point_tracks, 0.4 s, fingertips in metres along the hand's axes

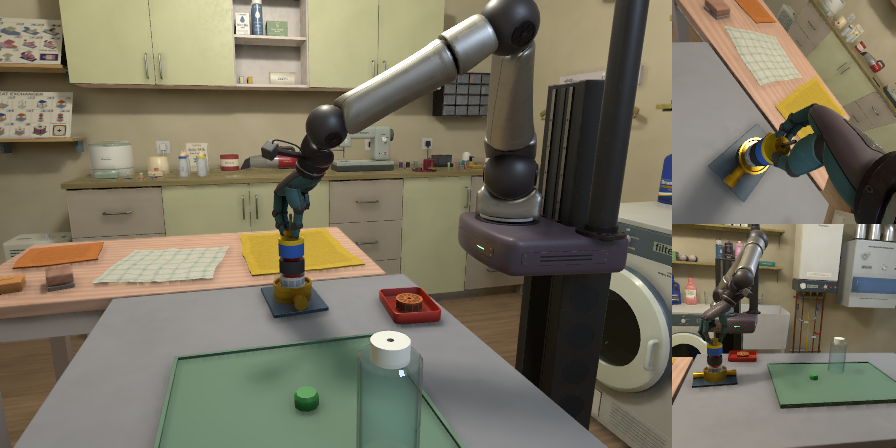R -94 13 893, 1 98 22, -59 -17 79, 22, tips 16 27 124, 24 63 125, 7 65 125, -10 43 56, -22 41 51. Base. Camera 1187, 0 -97 -22
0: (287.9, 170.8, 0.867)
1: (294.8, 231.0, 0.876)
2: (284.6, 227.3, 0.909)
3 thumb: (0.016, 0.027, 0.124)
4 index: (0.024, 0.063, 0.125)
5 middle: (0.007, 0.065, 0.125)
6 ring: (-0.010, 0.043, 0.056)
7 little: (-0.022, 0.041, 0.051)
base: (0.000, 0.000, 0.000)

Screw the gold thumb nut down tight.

0: (288.1, 170.7, 0.866)
1: (286.7, 230.4, 0.881)
2: (293.0, 227.6, 0.905)
3 thumb: (0.015, 0.045, 0.118)
4 index: (0.023, 0.057, 0.123)
5 middle: (0.006, 0.054, 0.121)
6 ring: (-0.010, 0.044, 0.055)
7 little: (-0.021, 0.041, 0.051)
